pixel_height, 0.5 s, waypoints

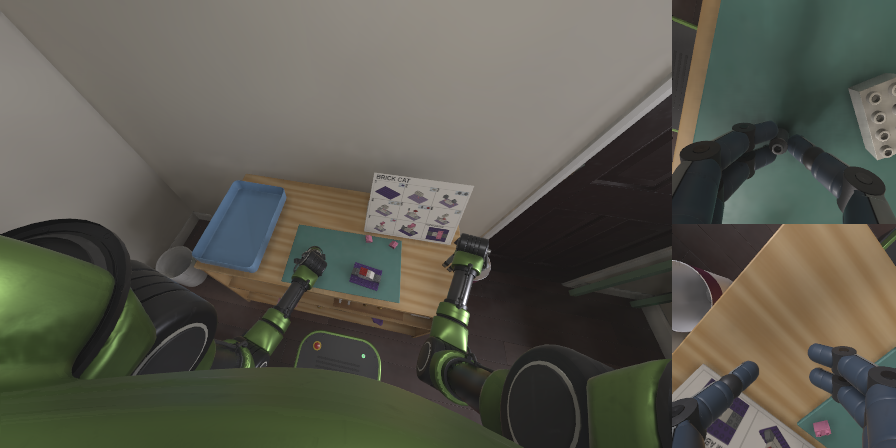R 465 839 337, 0 100 0, -77 0 -63, 42, tips 0 -30 145, 12 29 146, -12 29 146. L -84 955 353, 0 100 0, -8 0 100, 8, tips 0 11 146, 12 -14 147, -12 -13 147. Base. Camera 984, 0 85 52, 100 0 0

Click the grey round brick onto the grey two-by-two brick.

R452261145500500500499t500500500i500499500m500500500 L316265052500500500492t500493496i500505498m500505498 B500500500
